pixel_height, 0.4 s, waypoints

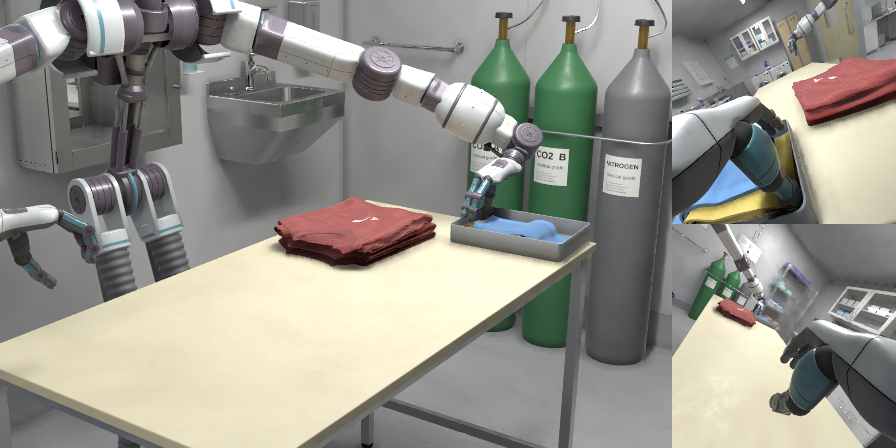R -488 580 1642, 44 87 23, 77 -50 41, 60, tips 21 18 153, 30 98 155, 6 98 155. L 373 714 2424, -30 93 -19, 48 32 82, 112, tips 21 8 153, 30 -124 155, 6 -124 155. Base. Camera 764, 0 29 96, 100 0 0

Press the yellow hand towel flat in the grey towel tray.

R066265183500500500501t500500500i500500500m500499500 L476213052499500500501t498501499i500500500m500500500
